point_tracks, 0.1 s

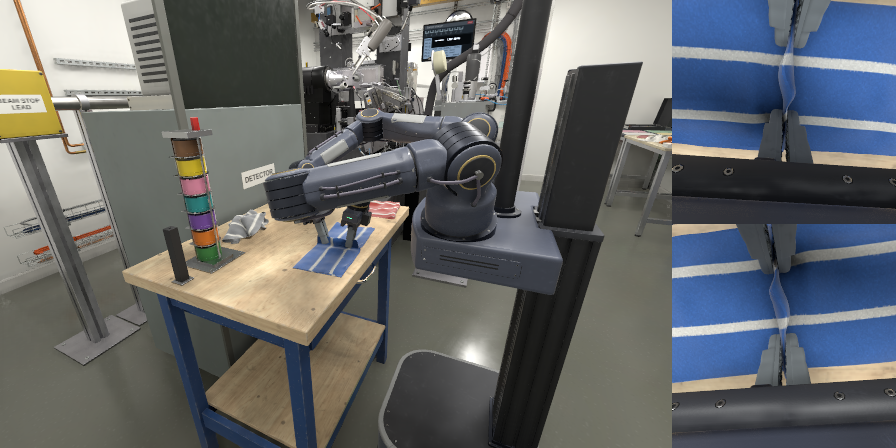R -34 49 981, 30 92 24, -38 35 -85, 4. L 43 58 952, -15 89 44, 38 -36 86, 4. Base. Camera 1247, -3 -93 -37
0: (312.3, 202.8, 0.952)
1: (326.0, 236.8, 0.991)
2: (322.8, 239.8, 0.971)
10: (355.9, 206.3, 0.900)
11: (350.1, 240.3, 0.962)
12: (347.5, 243.4, 0.942)
base: (0.000, 0.000, 0.000)

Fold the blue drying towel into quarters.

0: (312.0, 197.1, 0.946)
1: (325.5, 231.6, 0.985)
2: (322.6, 234.3, 0.965)
10: (356.2, 200.3, 0.893)
11: (350.4, 235.0, 0.955)
12: (347.8, 238.0, 0.935)
